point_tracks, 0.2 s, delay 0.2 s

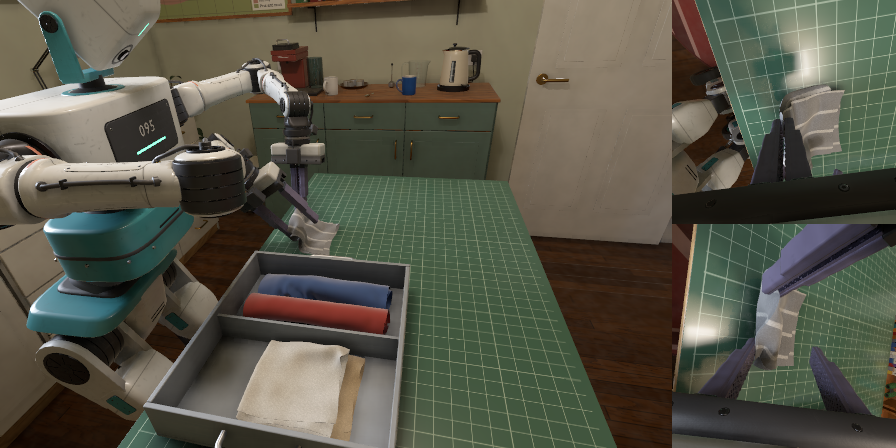R -85 2 899, 64 59 50, 77 -43 -47, 72. L -92 -43 973, 2 95 31, 97 6 -24, 4. Base. Camera 508, -5 -86 -50
0: (263.9, 192.7, 0.839)
1: (286.7, 231.6, 0.920)
2: (314.0, 215.3, 0.877)
10: (297.7, 161.0, 0.935)
11: (304.4, 206.8, 0.970)
12: (295.8, 206.4, 0.976)
base: (0.000, 0.000, 0.000)

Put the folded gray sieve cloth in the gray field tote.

0: (264.5, 194.9, 0.843)
1: (288.6, 232.6, 0.922)
2: (312.8, 218.3, 0.884)
10: (297.7, 161.1, 0.935)
11: (304.5, 206.9, 0.970)
12: (295.6, 206.4, 0.976)
base: (0.000, 0.000, -0.001)
